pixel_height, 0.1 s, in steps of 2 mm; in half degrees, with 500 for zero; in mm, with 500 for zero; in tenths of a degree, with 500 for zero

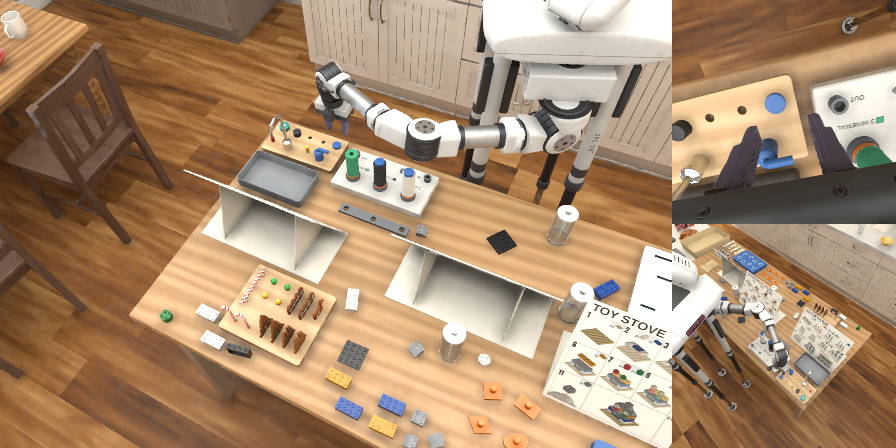R -96 1293 1254, 3 100 3, 88 -1 -47, 48. Base. Camera 2249, -6 82 56, 100 8 0

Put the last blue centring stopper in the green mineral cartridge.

R335133462496500503500 B500500500
